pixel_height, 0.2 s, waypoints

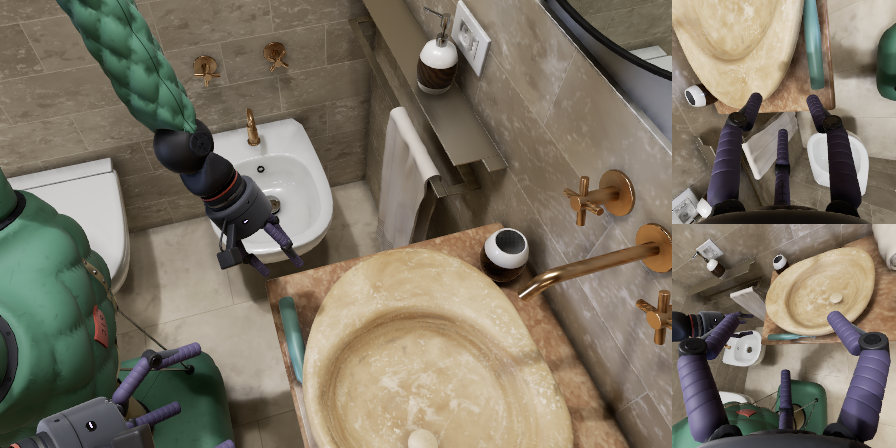R -139 558 169, 69 48 54, 63 -3 -78, 102. L -87 729 448, 46 87 -17, -81 34 -48, 59. Camera 893, 0 82 57, 100 0 0

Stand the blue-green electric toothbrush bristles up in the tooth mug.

R201399335500500500500 L270278129526506498499
